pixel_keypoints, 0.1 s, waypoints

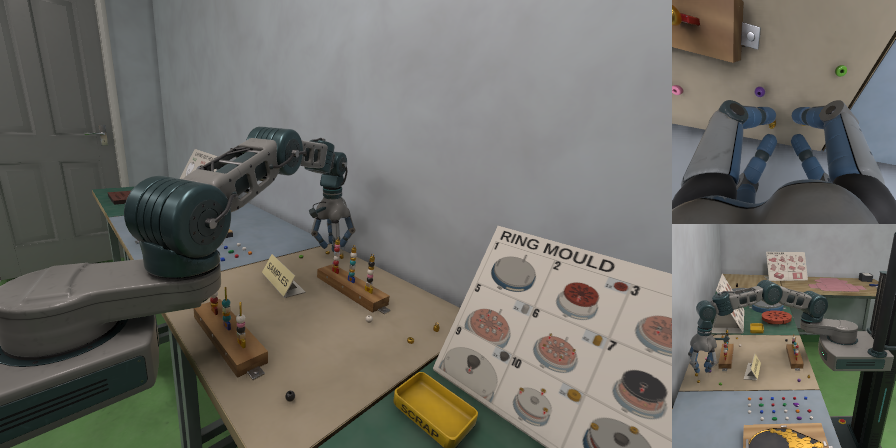R -9 62 1057, 1 92 39, -17 -38 91, 37, tips 0 -28 157, 28 0 157, 0 28 158, -28 0 157. Base. Camera 442, 7 -95 -31

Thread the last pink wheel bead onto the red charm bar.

R514481448518542443508529450t500500500i500500500m500500500r500500500 B500500500
